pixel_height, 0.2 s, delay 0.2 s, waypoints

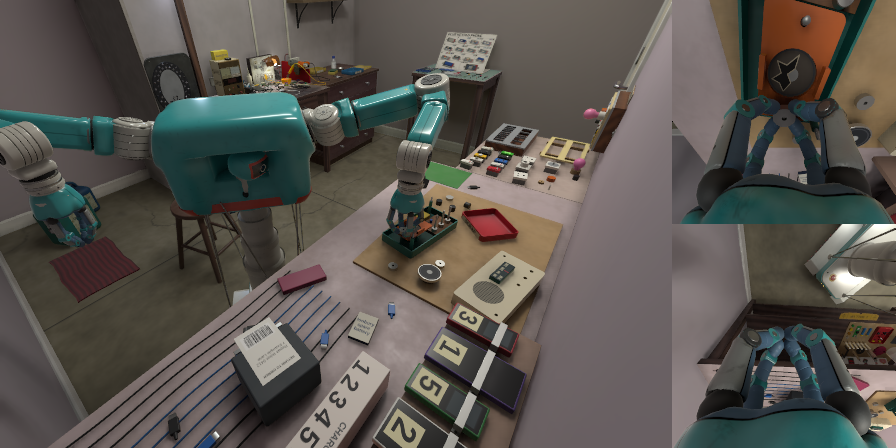R -561 421 520, 1 100 0, 99 -1 16, 5, tips 0 -9 124, 9 0 124, 0 9 123, -9 0 123. L 172 530 671, -1 100 -1, 100 1 10, 17, tips 0 16 122, 15 0 122, 0 -15 122, -16 0 122. Base. Camera 598, -1 60 80, 100 2 0

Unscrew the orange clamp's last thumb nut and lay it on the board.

R081238178500500500499t500500500i500500500m500500500r500500501 L403229066500501500486t500483489i476500485m500526483r526500483 B500500500
